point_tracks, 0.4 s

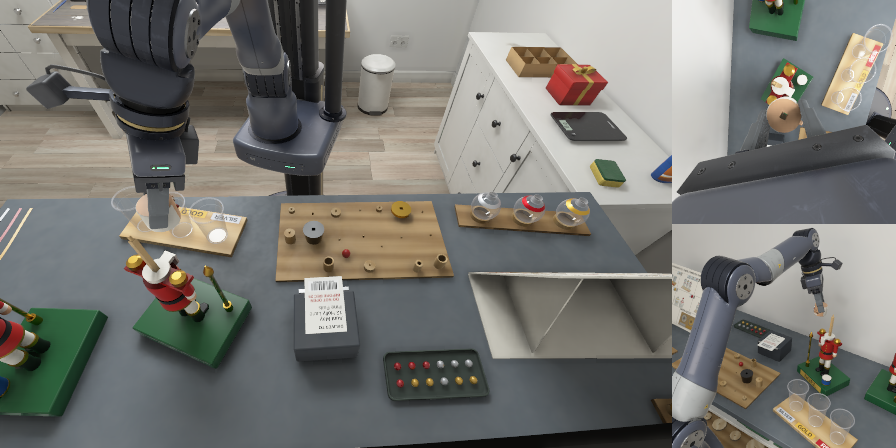R -236 -25 424, -34 68 65, -44 -73 53, 43. Base. Camera 667, 3 -61 -79
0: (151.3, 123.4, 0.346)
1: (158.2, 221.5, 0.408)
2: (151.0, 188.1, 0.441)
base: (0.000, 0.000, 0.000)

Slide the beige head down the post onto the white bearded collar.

0: (107.2, 119.9, 0.317)
1: (119.1, 222.4, 0.381)
2: (117.1, 191.5, 0.410)
